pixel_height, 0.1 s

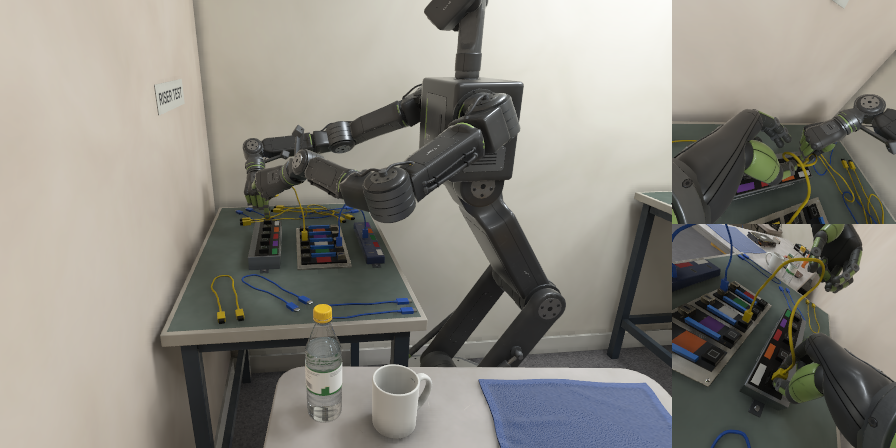R -226 478 1370, 13 99 -8, 10 -9 -99, 0, tips 16 36 124, 16 58 126, 7 45 63, -10 43 56, -22 42 50. L -185 351 1243, -6 55 83, 99 -4 10, 27, tips 15 -26 124, 24 -68 125, 7 -68 125, -10 -40 66, -21 -39 60. Base. Camera 553, 0 35 94, 100 1 0

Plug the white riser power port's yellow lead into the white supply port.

R266213075500500500505t500496500i499504500m500500500r500499500l500500500 L271185202500500500501t500500500i500500500m500499500r500500500l500500499 B500500500
